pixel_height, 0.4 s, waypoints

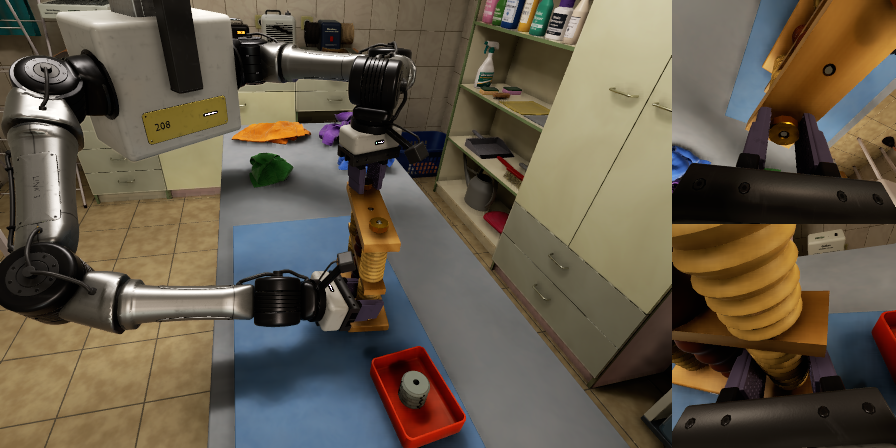R 82 492 459, 88 31 36, 38 0 -93, 41. L 70 319 584, 0 100 0, -87 0 -49, 28. Camera 553, 3 58 81, 100 -5 0

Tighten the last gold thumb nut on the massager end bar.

R367298061500500500490 L365181233500605500472
